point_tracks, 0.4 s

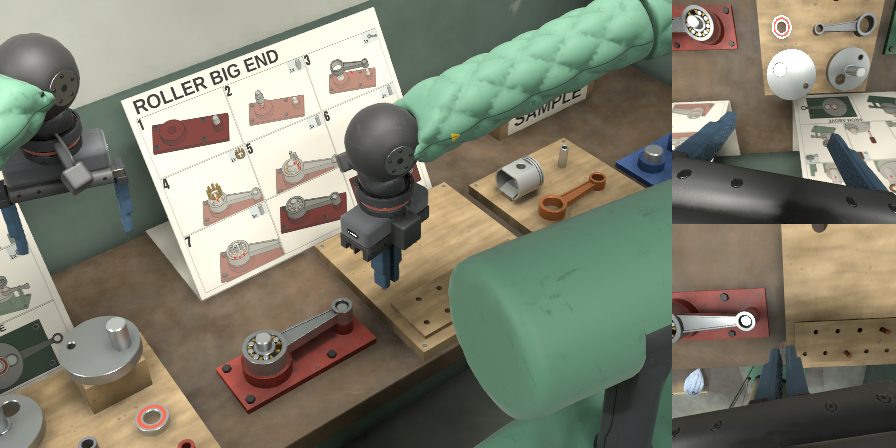R 65 65 1129, 6 76 65, 71 -49 51, 6. L -307 8 1029, 0 76 65, -94 22 -25, 110. Camera 1743, -5 -76 -65
0: (383.9, 201.1, 1.050)
1: (378.8, 278.5, 1.122)
2: (392.7, 267.9, 1.135)
10: (52.0, 146.5, 0.950)
11: (16.6, 242.1, 1.012)
12: (129.3, 217.6, 1.045)

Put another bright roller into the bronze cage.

0: (314.6, 230.1, 1.006)
1: (315.1, 307.4, 1.079)
2: (326.8, 298.6, 1.090)
10: (52.3, 147.1, 0.948)
11: (16.7, 242.8, 1.010)
12: (129.7, 218.4, 1.042)
